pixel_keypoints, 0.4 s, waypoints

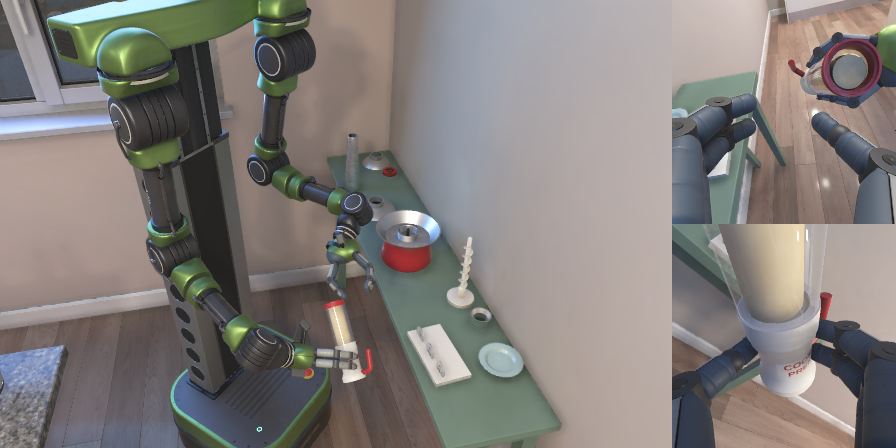R 28 326 1255, 96 15 22, 26 -27 -93, 39, tips 0 -28 145, 12 28 146, -12 28 146. L 48 166 1333, 25 82 -51, -95 32 5, 46, tips 0 32 145, 12 -31 146, -12 -31 146. Base. Camera 1806, -1 -81 -58

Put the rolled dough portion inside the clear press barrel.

R461695500508703494513702505t500532487i500474491m500475492 L528556447533631487559613489t500500500i500500500m500501500 B500500500
